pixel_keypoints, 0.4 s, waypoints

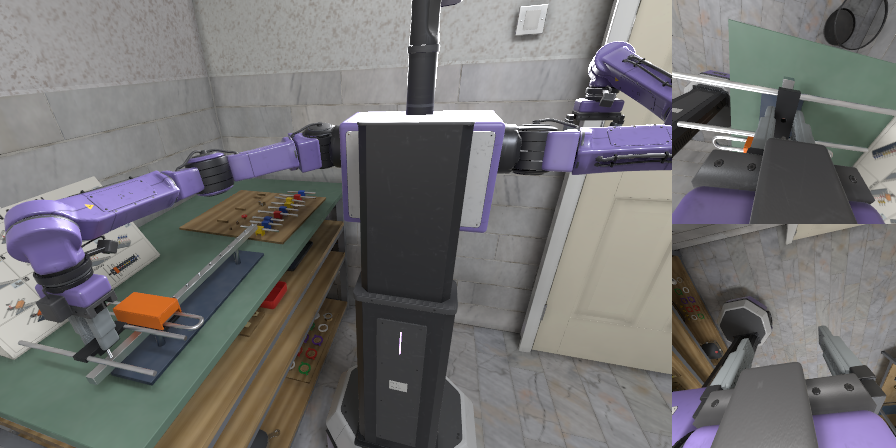R 697 -217 895, 5 89 45, 96 8 -28, 94. L -409 197 557, 5 89 45, -96 -7 26, 26. Base. Camera 1315, -5 -89 -45

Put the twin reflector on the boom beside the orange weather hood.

R760315500 L239592512263672504272676516 B500500500
